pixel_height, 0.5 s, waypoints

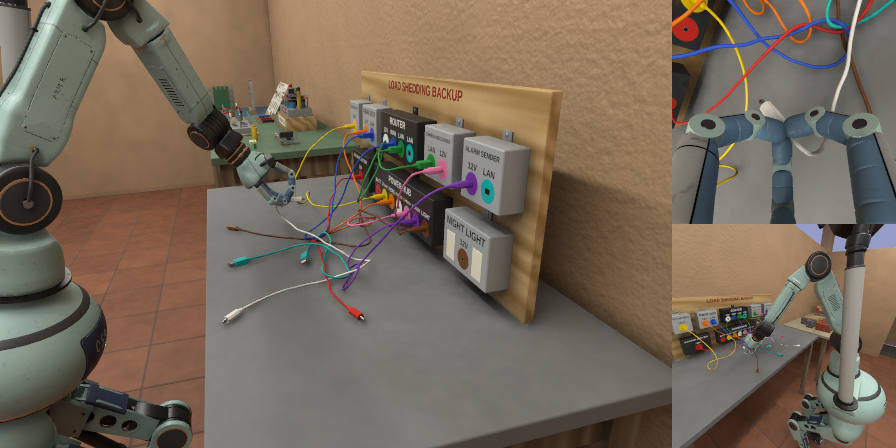R -130 345 1091, 66 74 12, -71 67 -22, 2, tips 0 -6 131, 8 4 134, -10 4 134. Base. Camera 424, -1 35 93, 100 4 0

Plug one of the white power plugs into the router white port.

R256201058509499506498t500504497i488494491m511495492
